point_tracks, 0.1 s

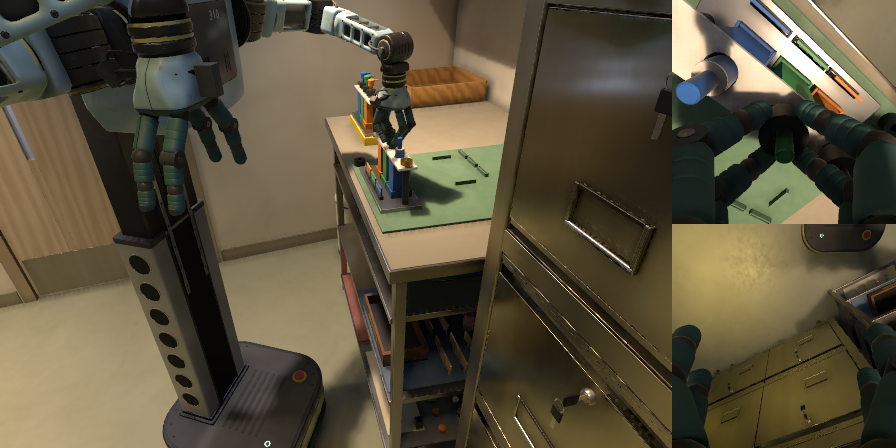R -161 -58 482, 6 85 52, 31 -51 80, 112, tips 19 -66 131, 19 66 131, -19 66 131, -19 -66 131. L 152 -230 1097, 6 85 53, -74 -32 60, 15, tips 19 15 130, 19 -16 130, -19 -13 129, -19 12 129. Base. Camera 1402, -6 -85 -52
0: (169.3, 65.1, 0.420)
1: (159.8, 199.7, 0.430)
2: (226.0, 152.2, 0.535)
3: (0.019, -0.066, 0.131)
4: (0.019, 0.066, 0.131)
5: (-0.019, 0.066, 0.131)
6: (-0.019, -0.066, 0.131)
10: (393.1, 89.9, 1.033)
11: (387.1, 134.8, 1.107)
12: (397.9, 137.3, 1.086)
13: (0.019, 0.015, 0.130)
14: (0.019, -0.016, 0.130)
15: (-0.019, -0.013, 0.129)
16: (-0.019, 0.012, 0.129)
base: (0.000, 0.000, 0.000)

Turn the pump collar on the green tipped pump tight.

0: (168.8, 65.3, 0.420)
1: (159.4, 199.9, 0.430)
2: (225.7, 152.3, 0.535)
10: (392.8, 89.5, 1.032)
11: (386.0, 134.2, 1.107)
12: (398.5, 137.1, 1.083)
13: (0.019, 0.019, 0.130)
14: (0.019, -0.020, 0.130)
15: (-0.019, -0.017, 0.129)
16: (-0.019, 0.016, 0.129)
